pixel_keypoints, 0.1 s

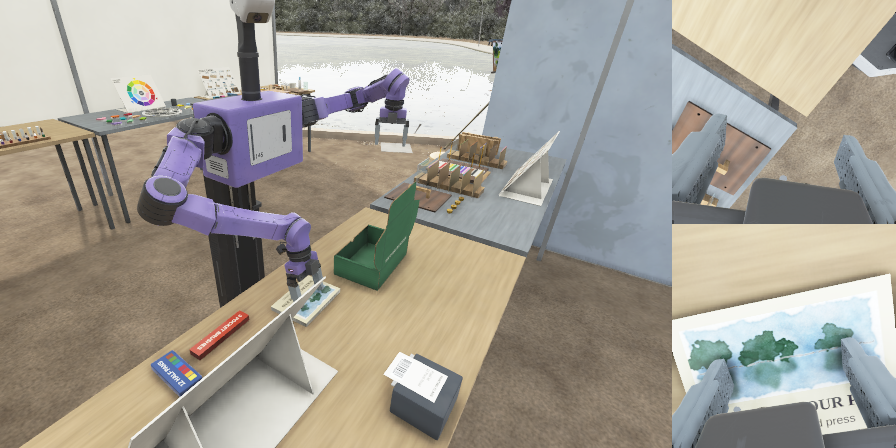R -80 207 1081, 17 92 36, -55 39 -74, 90. L 204 -308 1373, -2 87 48, -98 -10 14, 90. Base. Camera 1514, 3 -88 -48

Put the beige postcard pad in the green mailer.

R463549508480587511459617511 L556327500 B500500500
